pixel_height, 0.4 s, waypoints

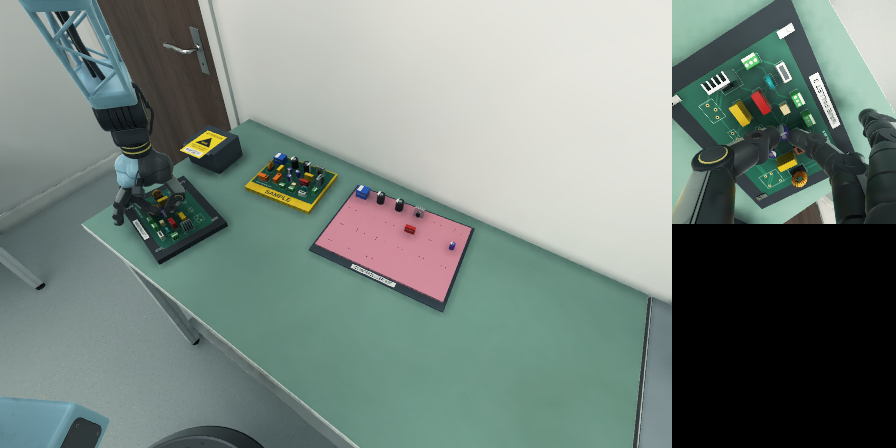R -441 629 604, -8 100 -2, -98 -8 -18, 8, tips 0 -16 175, 30 95 176, 0 14 177, -30 95 177. Camera 674, 1 75 66, 100 -1 0

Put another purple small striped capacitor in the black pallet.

R161207044500500500503t500499500i500500500m500501500r500500500
